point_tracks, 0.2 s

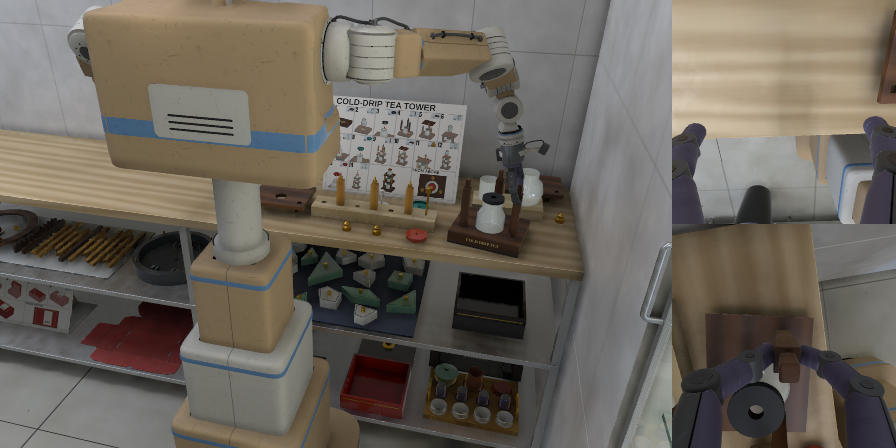R 467 -69 1512, 22 91 36, -44 42 -79, 13, tips 0 -13 145, 0 16 146. L -406 -227 1732, 0 87 49, 97 12 -22, 126, tips 0 75 146, 0 -74 147. Base. Camera 838, 0 -87 -49
0: (512.0, 151.7, 1.469)
1: (518.6, 193.7, 1.525)
2: (516.0, 198.8, 1.499)
3: (0.000, -0.013, 0.145)
4: (0.000, 0.016, 0.146)
10: (191.7, 106.0, 1.673)
11: (219.7, 148.0, 1.716)
12: (174.0, 143.3, 1.748)
13: (0.000, 0.075, 0.146)
14: (0.000, -0.074, 0.147)
base: (0.000, 0.000, 0.000)

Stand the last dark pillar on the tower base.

0: (511.5, 154.0, 1.472)
1: (517.6, 196.7, 1.524)
2: (516.0, 199.8, 1.508)
3: (0.000, 0.010, 0.133)
4: (0.000, -0.019, 0.125)
10: (191.7, 106.0, 1.673)
11: (219.7, 147.9, 1.716)
12: (174.1, 143.3, 1.748)
